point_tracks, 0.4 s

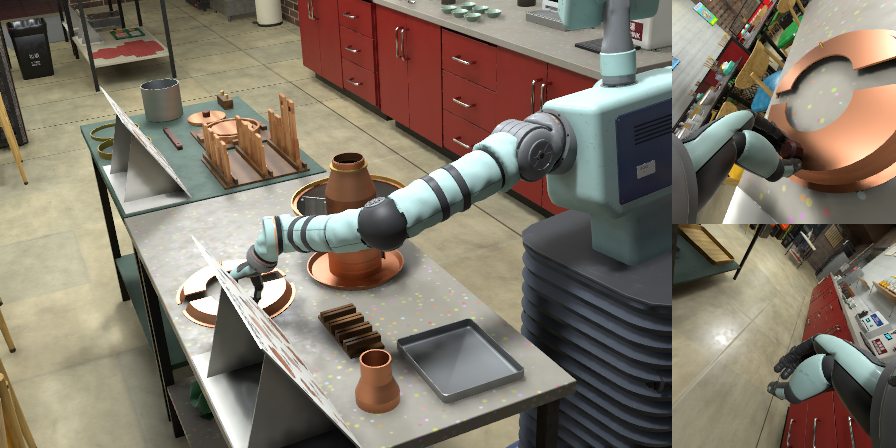R 681 -212 2269, 7 90 43, -26 -40 88, 14, tips 12 26 104, 18 53 106, 4 53 105. L -189 168 1746, 8 90 43, 95 6 -30, 17, tips 13 -24 104, 17 -56 106, 3 -50 104. Base. Camera 1687, -7 -90 -44
0: (582.7, 105.3, 2.217)
1: (583.4, 148.8, 2.254)
2: (577.0, 144.9, 2.284)
3: (0.012, 0.026, 0.104)
4: (0.018, 0.053, 0.106)
5: (0.004, 0.053, 0.105)
10: (239.2, 251.9, 1.694)
11: (254.5, 302.3, 1.740)
12: (238.7, 300.9, 1.751)
13: (0.013, -0.024, 0.104)
14: (0.017, -0.056, 0.106)
15: (0.003, -0.050, 0.104)
base: (0.000, 0.000, 0.000)

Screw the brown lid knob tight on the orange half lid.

0: (582.5, 105.3, 2.217)
1: (583.4, 148.8, 2.254)
2: (576.9, 144.8, 2.284)
3: (0.012, 0.027, 0.104)
4: (0.018, 0.053, 0.105)
5: (0.004, 0.052, 0.105)
10: (238.8, 252.6, 1.693)
11: (252.0, 304.2, 1.736)
12: (240.2, 299.6, 1.756)
13: (0.013, -0.023, 0.104)
14: (0.017, -0.057, 0.105)
15: (0.003, -0.051, 0.104)
